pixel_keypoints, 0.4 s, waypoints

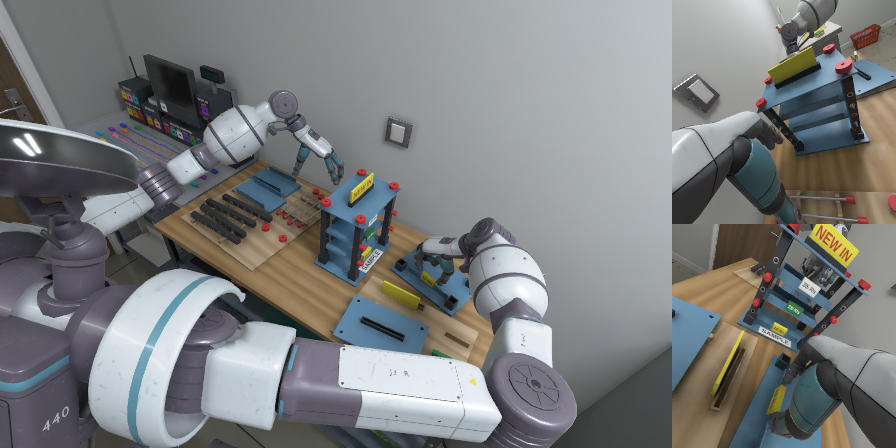R 288 149 1085, -2 73 68, -68 -51 53, 32, tips 22 21 153, 21 94 155, 9 54 88. L -66 -162 1194, -6 74 68, -97 -20 13, 119, tips 21 14 152, 30 -130 154, 6 -130 154. Base. Camera 890, 5 -74 -67

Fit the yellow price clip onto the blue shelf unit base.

R602529499600578499586563498t500500500i499501501m500500504 L480379500 B500500500
